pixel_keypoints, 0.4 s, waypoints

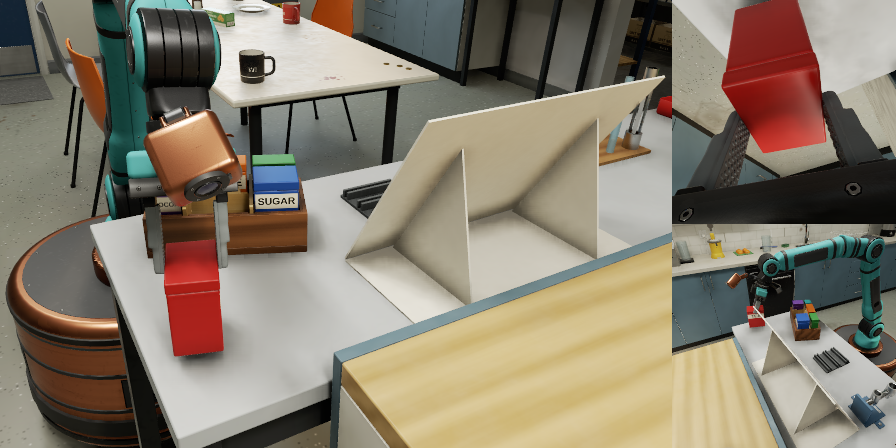R -160 39 666, 5 99 14, 97 -8 21, 56. Base. Camera 1334, 3 -87 -49

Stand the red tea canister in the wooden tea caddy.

R331264505330435500384415528 B500500500
